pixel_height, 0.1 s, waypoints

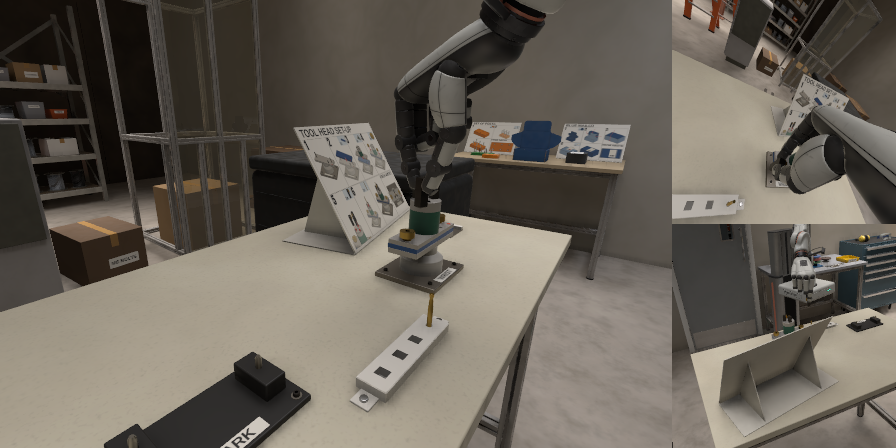R 120 86 488, -2 100 6, -47 -6 88, 0, tips 21 52 176, 23 80 178, 9 64 90, -14 60 80, -31 59 73. Base. Camera 296, 0 30 95, 100 0 0

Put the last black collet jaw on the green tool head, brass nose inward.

R423169218500480501501t501513496i502488496m500499500r500500500l501500501 B500500500
